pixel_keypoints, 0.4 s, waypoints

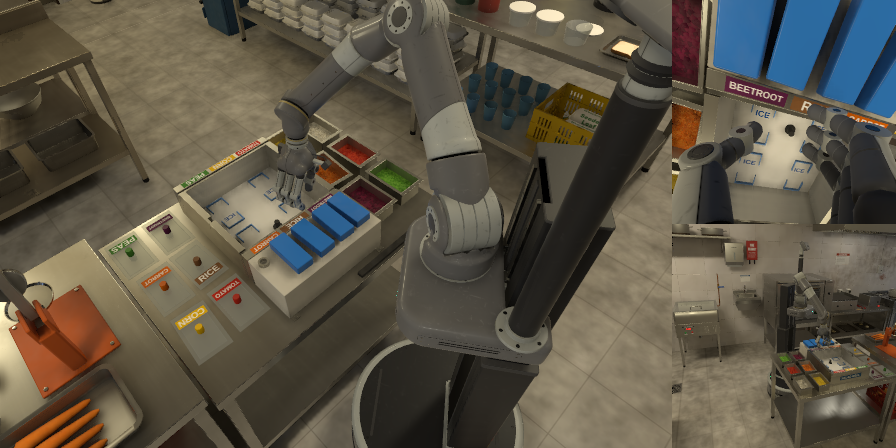R -105 -92 1355, 0 71 70, -53 59 -61, 60, tips 0 -42 176, 30 39 178, 0 41 178, -30 39 178. Base. Camera 1929, -5 -66 -75

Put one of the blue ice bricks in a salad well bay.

R511400470520440472498461473t500499500i500502500m500500500r500502500 B500500500
